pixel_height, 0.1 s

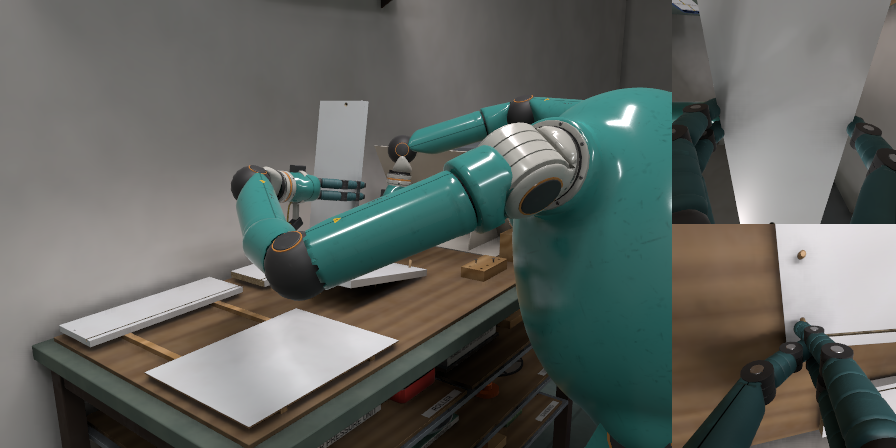R 127 412 1466, -13 98 -12, -65 -18 -74, 0, tips 0 21 140, 12 18 156, -12 23 158. L -8 226 1245, 63 17 76, -77 0 63, 110, tips 0 66 145, 12 -61 147, -12 -61 147. Base. Camera 480, -1 24 97, 100 3 0

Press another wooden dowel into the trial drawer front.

R391236086502500498500t500512489i500486499m500491499 L333188253500501500485t500461501i500534501m500530501 B500500500
